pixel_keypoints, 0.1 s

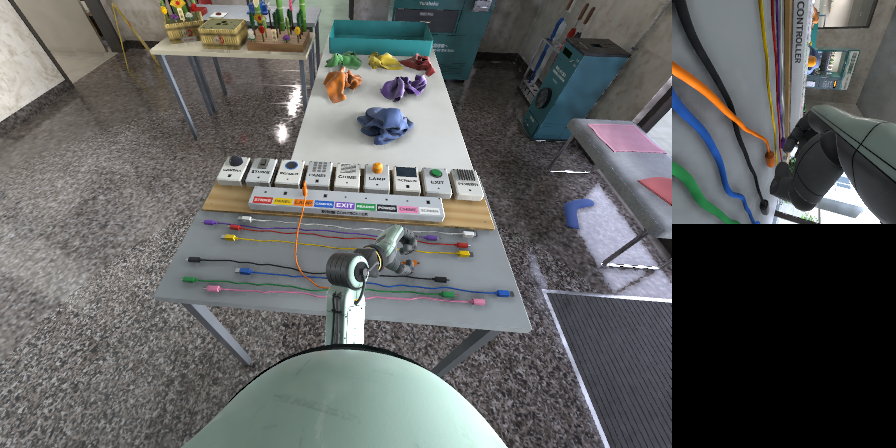R 208 91 763, 82 38 43, 7 -81 58, 9, tips 23 37 128, 24 76 131, 8 52 89, -14 49 79. Base. Camera 678, 0 -63 -77

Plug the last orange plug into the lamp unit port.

R543521484576550488576540482t500500500i500500500m500500500r500500500 B500500500
